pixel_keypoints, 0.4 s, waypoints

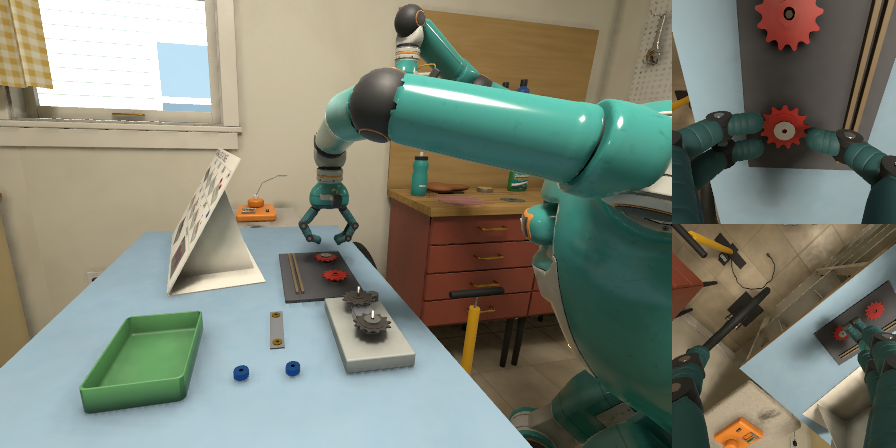R 168 -253 869, -3 97 26, -42 22 -88, 126, tips 0 -75 146, 12 74 147, -12 74 147. L -18 46 810, -3 96 27, -98 3 -20, 32, tips 0 26 129, 12 -23 131, -12 -23 131. Base. Camera 318, 3 -97 -26

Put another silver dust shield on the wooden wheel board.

R568275499 L510452275497545285519543286t500499500i500500500m500499500 B500500500
